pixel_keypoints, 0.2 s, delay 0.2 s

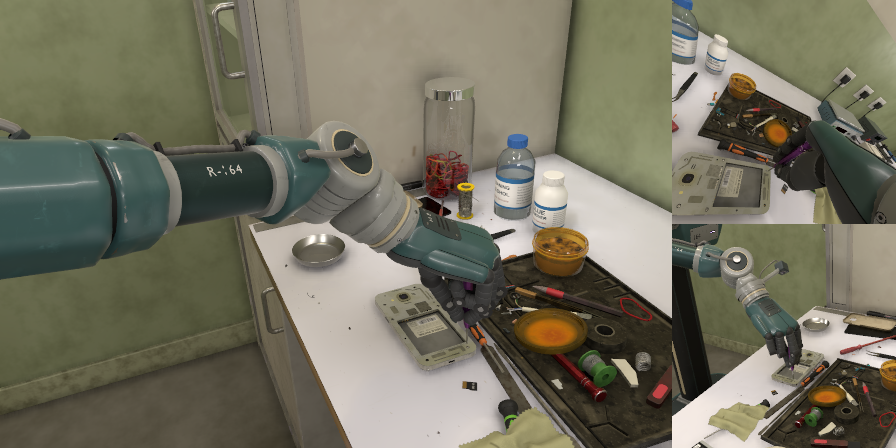R 134 90 604, 21 83 52, 98 -18 -10, 0, tips 15 41 124, 24 56 126, 6 53 125, -10 41 62, -21 40 56. Camera 447, -8 -87 -49

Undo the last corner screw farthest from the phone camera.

R613470529617615520636625495t501504499i499495498m500501500r500500500l500500500
